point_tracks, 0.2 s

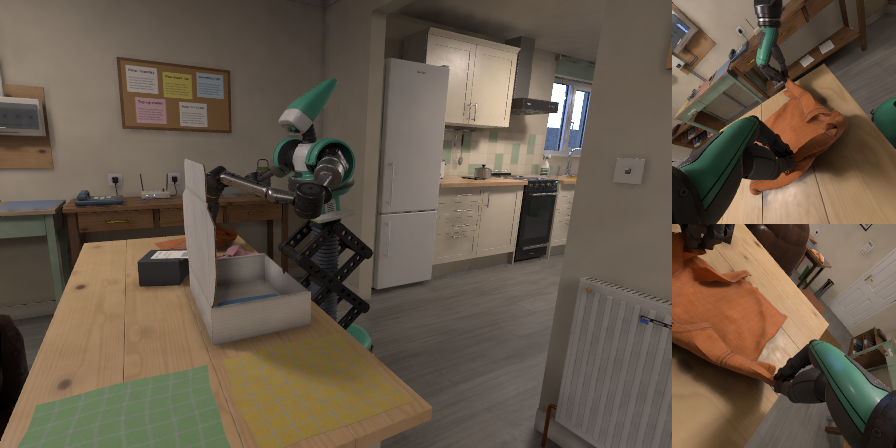R -574 -12 1621, -3 98 21, -68 13 -73, 0, tips 16 41 125, 22 53 126, 7 52 126, -13 47 122, -28 49 109. L -462 8 1375, -3 98 21, 64 18 -75, 0, tips 16 -40 125, 22 -53 126, 7 -51 127, -13 -47 122, -28 -49 110. Base. Camera 1205, 3 -98 -21
0: (202.4, 192.9, 1.596)
1: (205.8, 219.9, 1.628)
2: (201.5, 220.5, 1.614)
3: (0.016, 0.041, 0.125)
4: (0.022, 0.053, 0.126)
5: (0.007, 0.052, 0.126)
6: (-0.013, 0.047, 0.122)
7: (-0.028, 0.049, 0.109)
10: (209.0, 193.1, 1.350)
11: (211.4, 225.7, 1.368)
12: (209.3, 224.7, 1.383)
13: (0.016, -0.040, 0.125)
14: (0.022, -0.053, 0.126)
15: (0.007, -0.051, 0.127)
16: (-0.013, -0.047, 0.122)
17: (-0.028, -0.049, 0.110)
base: (0.000, 0.000, 0.000)

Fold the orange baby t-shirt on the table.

0: (202.1, 190.6, 1.595)
1: (205.1, 217.8, 1.625)
2: (200.7, 218.3, 1.611)
3: (0.020, 0.081, 0.103)
4: (0.018, 0.029, 0.115)
5: (0.005, 0.040, 0.119)
10: (209.9, 191.5, 1.336)
11: (212.1, 224.4, 1.356)
12: (209.3, 223.4, 1.369)
13: (0.020, -0.081, 0.103)
14: (0.019, -0.029, 0.115)
15: (0.005, -0.037, 0.119)
17: (-0.027, -0.049, 0.109)
